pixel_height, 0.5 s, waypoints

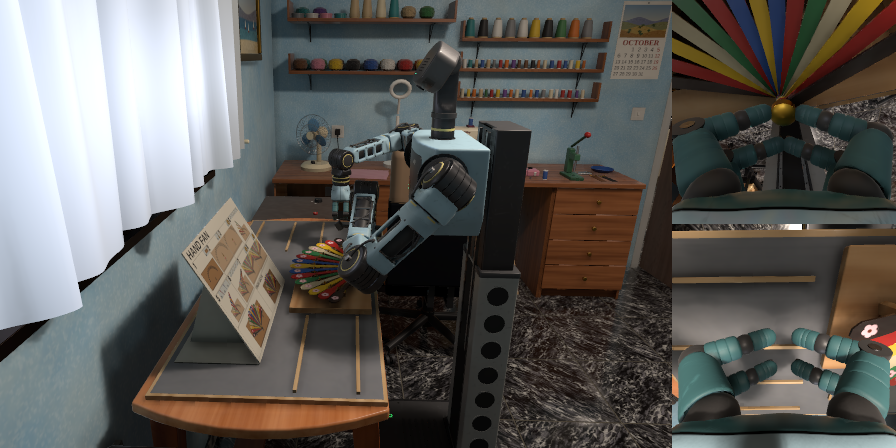R 20 550 1631, 0 100 0, -3 0 -100, 13, tips 19 -15 109, 19 14 109, -19 15 109, -19 -15 109. L 88 585 1341, 0 100 0, 28 0 96, 18, tips 19 16 108, 19 -18 109, -19 -6 108, -19 6 108. Base. Camera 662, 0 32 95, 100 -1 0

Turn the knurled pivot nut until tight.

R340220113500501499501t500500500i500500500m500500500r500501500 L361264077500585500485t500496498i500506497m500504497r500496497 B500501500
